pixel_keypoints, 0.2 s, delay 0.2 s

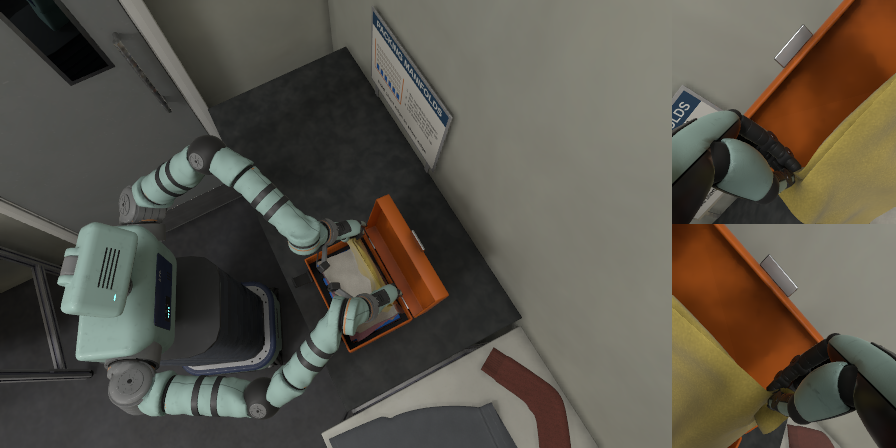R 132 185 1053, 20 26 94, 87 -48 -5, 0, tips 11 38 103, 18 46 105, 3 45 105. L 51 35 1112, 20 26 95, -87 49 5, 0, tips 8 -40 101, 17 -44 104, 3 -53 104. Base. Camera 1319, -7 -33 -94

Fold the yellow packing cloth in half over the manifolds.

R557592507558602507565597506t505525486i498480491m501491495 L520495507524514506531509506t508482490i499515492m500508497 B500500500
